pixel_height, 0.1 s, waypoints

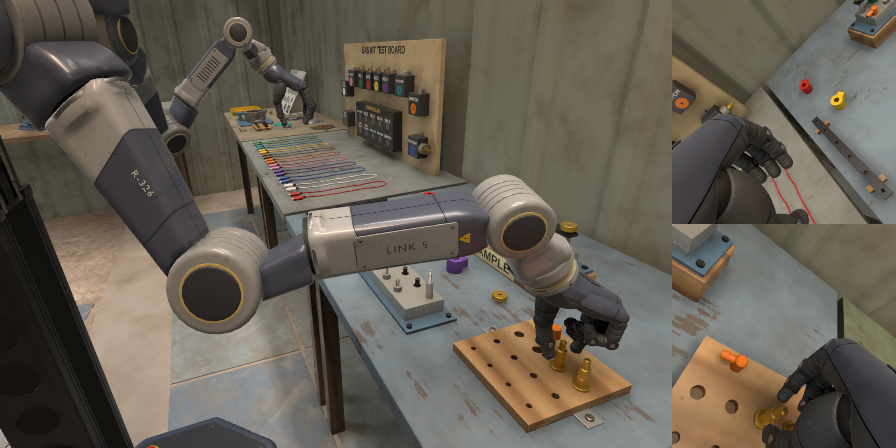R 276 375 412, 0 100 0, 98 0 19, 12, tips 15 27 125, 15 66 125, 7 43 74, -10 40 66, -21 39 59. L -115 174 1055, 0 100 0, -99 0 -15, 39, tips 15 -20 124, 21 -75 125, 4 -74 125, -12 -75 122, -27 -77 109. Base. Camera 425, -2 41 91, 100 5 0

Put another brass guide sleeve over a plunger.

R562350042500499499501t500499500i500501500m500500500r500500499l500500500 L294119251499499500500t500500500i500500500m500500500l500500500 B500500500
